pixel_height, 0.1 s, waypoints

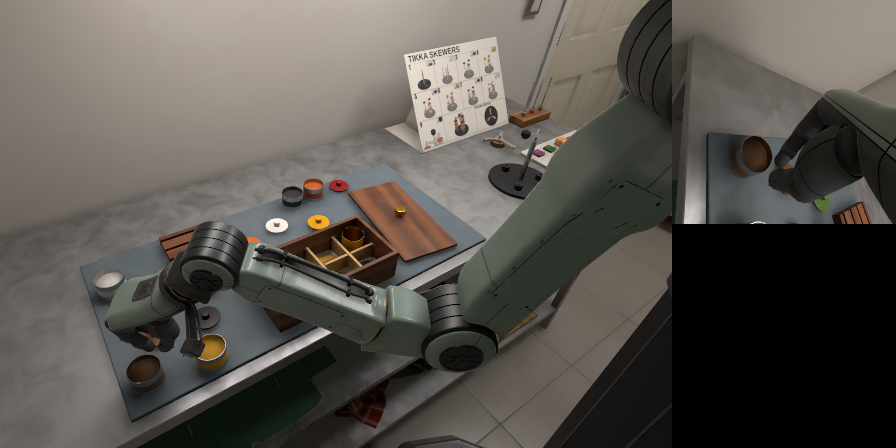R -260 612 421, -2 99 17, -100 -3 5, 0, tips 19 44 149, 22 68 150, 8 53 90, -13 48 80. Base. Camera 704, 3 64 77, 100 -5 0

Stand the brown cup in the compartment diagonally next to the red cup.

R140352087500498501500t500500500i500501500m500500500r500500500 B500500501
